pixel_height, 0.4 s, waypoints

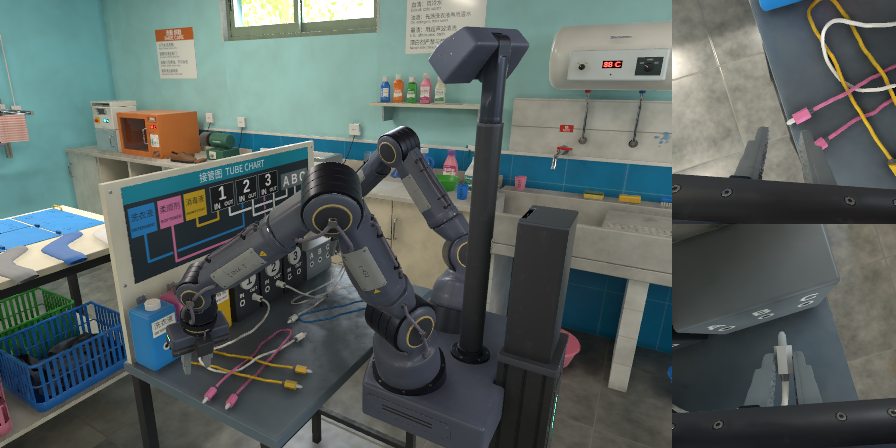R -11 594 1541, -23 94 24, 71 -1 70, 16. L -295 576 847, -20 94 29, 82 0 57, 30. Base. Camera 691, 0 31 95, 100 1 0

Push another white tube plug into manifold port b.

R331259064500476500484 L196363115 B500500500
